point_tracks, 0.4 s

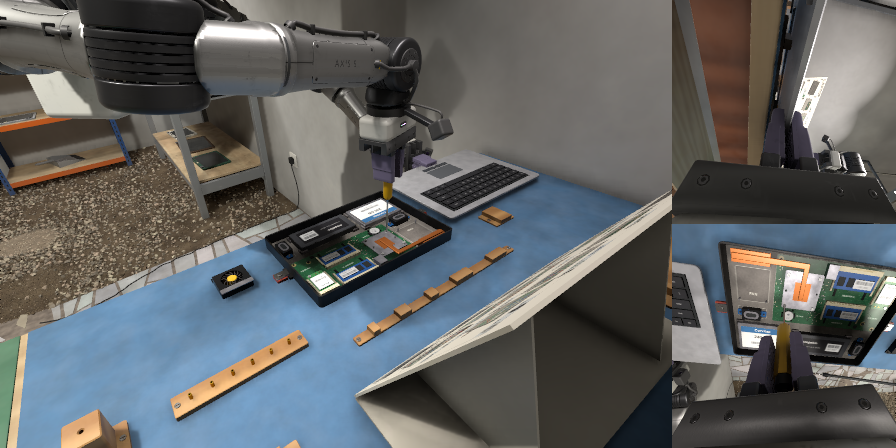R 91 -92 621, 7 84 54, -62 46 -64, 16. L 244 -155 942, 55 42 -72, -6 -84 -54, 5. Base. Camera 406, -7 -84 -54
0: (387.5, 99.8, 0.556)
1: (392.3, 166.7, 0.632)
2: (381.4, 174.3, 0.609)
10: (396.6, 151.8, 1.028)
11: (427.7, 160.2, 0.935)
12: (427.0, 168.8, 0.949)
base: (0.000, 0.000, 0.000)

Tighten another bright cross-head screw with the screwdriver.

0: (386.8, 102.4, 0.558)
1: (391.6, 172.4, 0.622)
2: (380.1, 172.9, 0.624)
10: (396.6, 152.2, 1.029)
11: (427.5, 161.1, 0.937)
12: (427.0, 168.1, 0.948)
